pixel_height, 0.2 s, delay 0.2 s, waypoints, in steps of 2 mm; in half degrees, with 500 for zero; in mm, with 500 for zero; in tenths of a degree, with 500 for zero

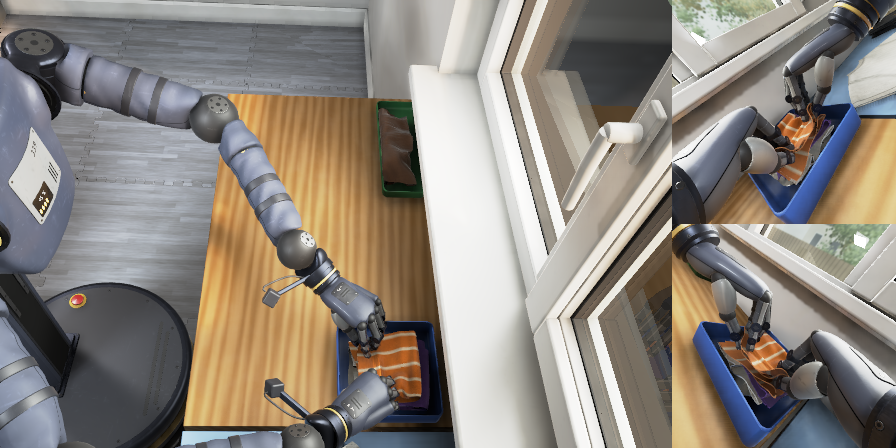R 124 1030 400, 34 87 36, 68 -49 54, 0, tips 15 39 125, 21 51 126, 4 50 125, -12 47 121, -27 49 110. L 110 1036 481, 35 87 -35, -69 49 53, 0, tips 15 -39 126, 21 -54 127, 4 -49 126, -13 -47 122, -27 -49 109. Base. Camera 1846, 4 80 59, 100 -5 0

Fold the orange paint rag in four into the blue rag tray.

R375389408499500502500t502523491i498486494m500495497r500500500l500500500 L364347404501500502500t501486496i500510497m500505497r500500500l500500500 B500500500
